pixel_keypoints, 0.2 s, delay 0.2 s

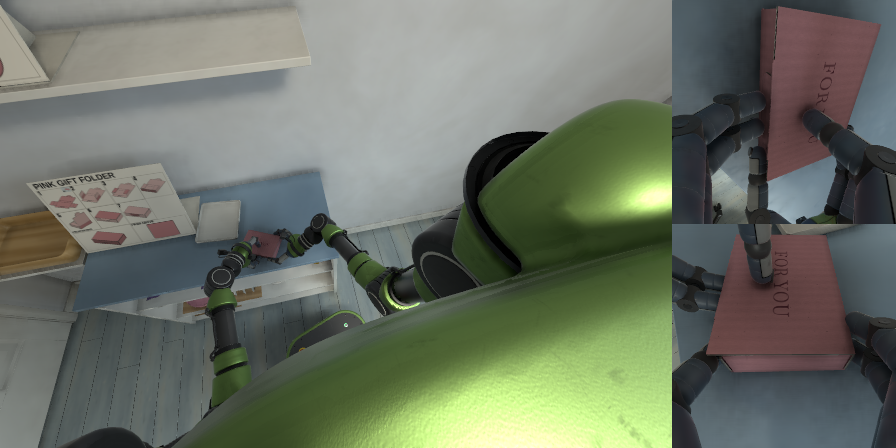R -243 91 935, -83 9 54, 18 -89 43, 86, tips 0 -50 146, 12 53 146, -12 53 147. L -304 106 905, 9 2 100, 19 -98 1, 28, tips 0 23 146, 12 -22 146, -12 -22 146. Base. Camera 893, 0 -46 -89

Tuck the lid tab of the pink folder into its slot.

R461531501435550504441518498t500520499i500484500m500477499 L407541512423532511420546508t500500500i500501500m500502500 B500500500
